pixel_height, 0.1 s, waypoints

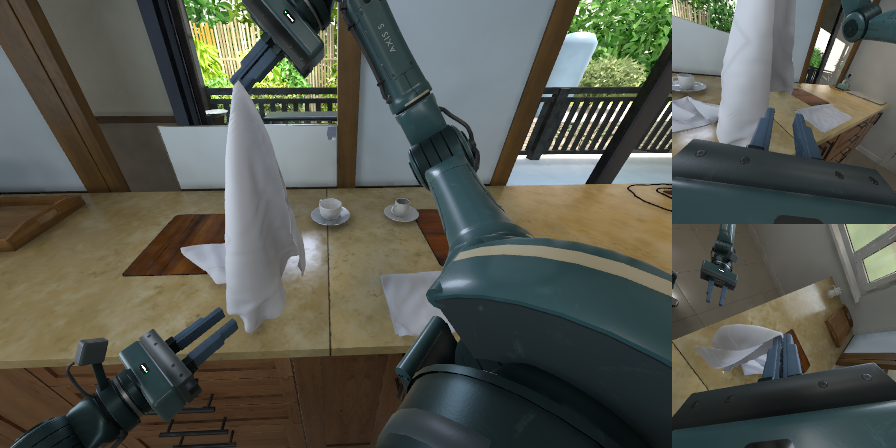R -140 36 436, -72 65 -24, -69 -69 21, 2. L -184 363 258, 59 0 80, 80 -1 -59, 27. Head -47 34. Camera 528, 0 55 83, 100 0 0

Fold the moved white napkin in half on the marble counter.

R241081492500500500498 L221321165
